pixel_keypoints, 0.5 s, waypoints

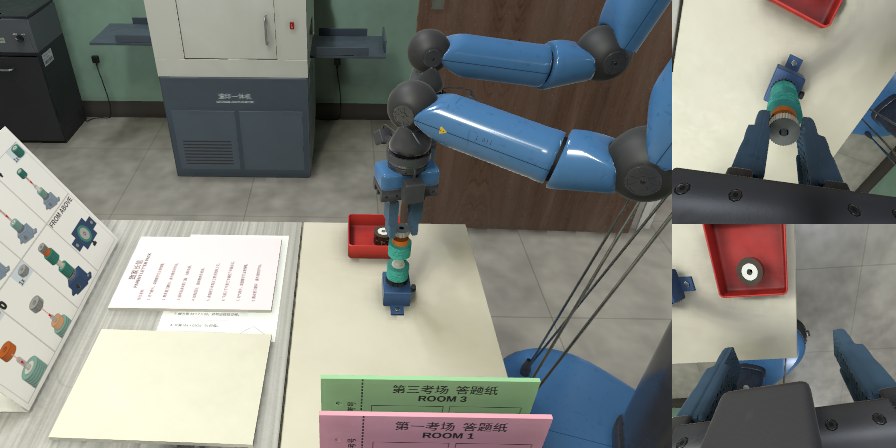R 161 -124 1130, -1 80 60, -12 -59 80, 94. L 112 5 972, 0 80 60, 98 -13 18, 29. Base. Camera 746, 0 -80 -60

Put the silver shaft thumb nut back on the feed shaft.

R585322500586428500573385500 L570413500569507490560498511 B500500500
